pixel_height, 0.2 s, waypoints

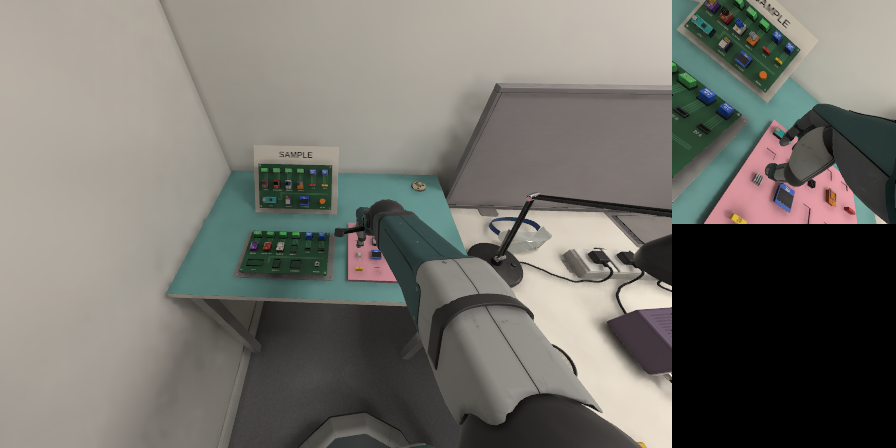R 66 537 412, -9 100 0, 4 0 100, 20, tips 15 22 124, 15 72 126, 7 43 74. Base. Head 83 49. Camera 605, 0 76 65, 100 0 0

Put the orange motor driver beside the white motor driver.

R358236068500500500499t500500500i501499500m500500500 B538500500 E501500
